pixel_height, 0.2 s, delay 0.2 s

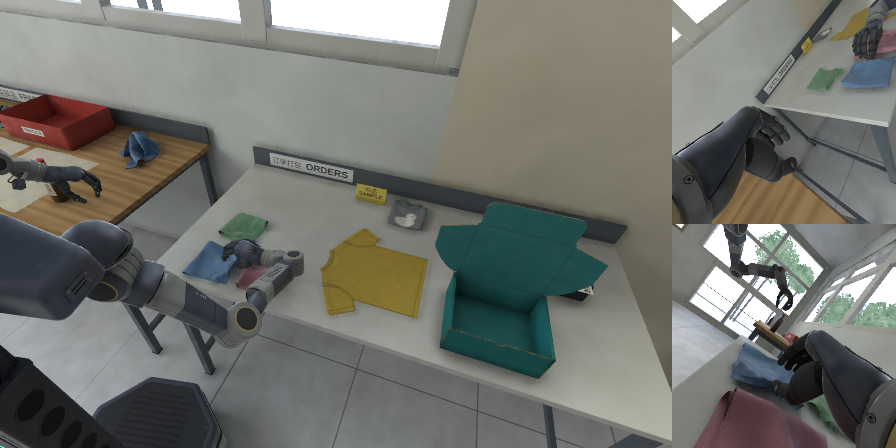R -326 881 791, -69 69 22, -66 -73 21, 24, tips 15 27 124, 21 66 125, 4 66 125, -13 67 122, -27 69 109. L -787 712 910, 20 97 13, -80 24 -55, 28, tips 15 -25 124, 21 -68 125, 4 -68 126, -12 -69 122, -28 -70 109. Base. Camera 923, 2 66 75, 100 -4 0

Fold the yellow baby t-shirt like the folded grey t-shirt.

R235257068497501490499t500500500i500500500m500500500r500500500l500500500 L089196211500500500500t500501500m500500500r500500500l500500500 B500500500
